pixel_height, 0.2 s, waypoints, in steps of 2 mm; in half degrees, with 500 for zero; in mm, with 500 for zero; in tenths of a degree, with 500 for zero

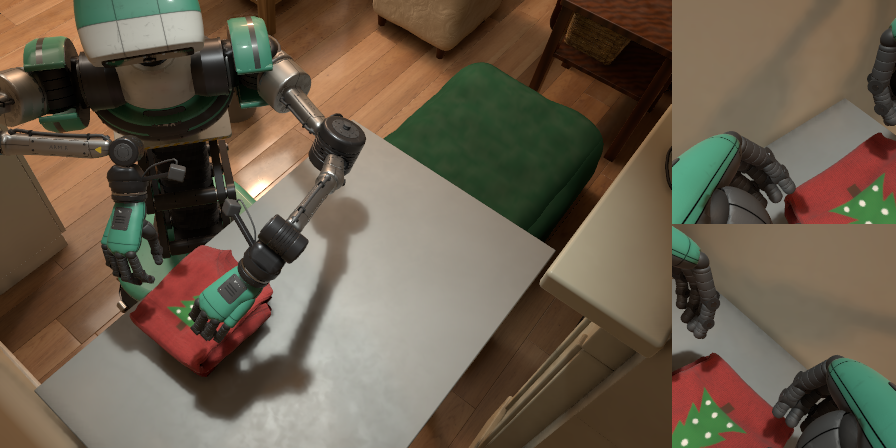R -288 992 562, 25 96 -15, -29 -7 -95, 26, tips 15 26 124, 21 67 125, 4 67 126, -13 68 122, -27 70 109. L -166 990 472, -22 97 8, 70 9 71, 26, tips 15 -26 124, 21 -67 125, 4 -68 125, -13 -68 122, -28 -70 109. Base. Camera 1952, 4 83 56, 100 -5 0

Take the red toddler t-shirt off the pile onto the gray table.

R162254483500499500499t500499500i500500500m500500500r500499500l500500500 L224298484500500500500t500500500i500499500m500499500r500500500l501500500 B500500500
